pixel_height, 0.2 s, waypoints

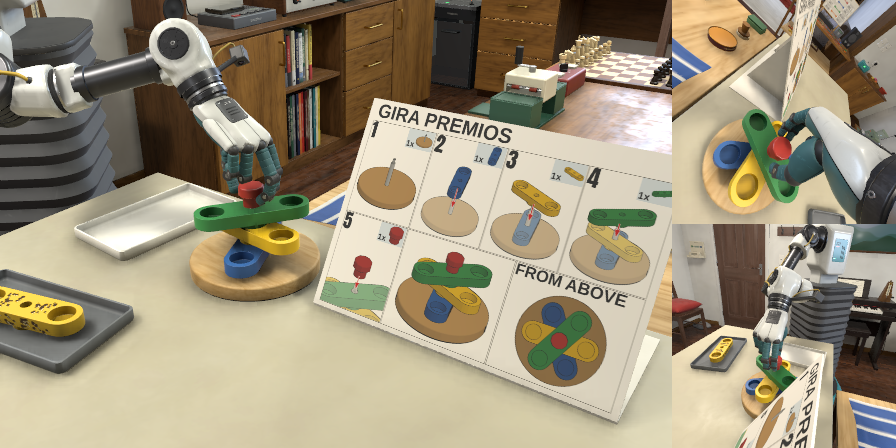R -129 411 945, -1 100 -1, 81 0 -58, 43, tips 15 17 125, 24 76 125, 6 76 125, -10 42 59, -22 41 53. Base. Camera 544, 0 44 90, 100 0 0

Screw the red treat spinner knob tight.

R249187135501448499501t500499500i500500500m500500500r500499505l501499504 B500500500
